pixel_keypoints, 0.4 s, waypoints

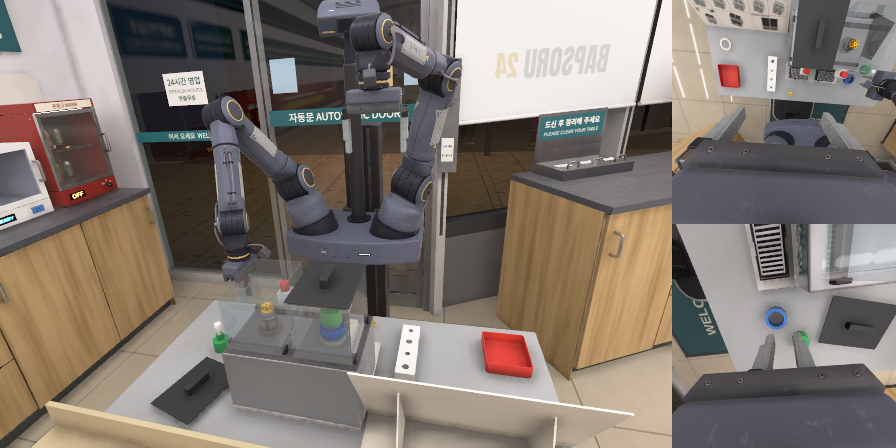R -261 205 1072, 6 93 36, -29 37 -89, 26. L 87 -170 816, 7 93 37, -96 -4 27, 110. Base. Camera 1460, -7 -93 -37

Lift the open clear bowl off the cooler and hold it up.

R394480406410540406395549414 L537298500510385500568383500 B500500500
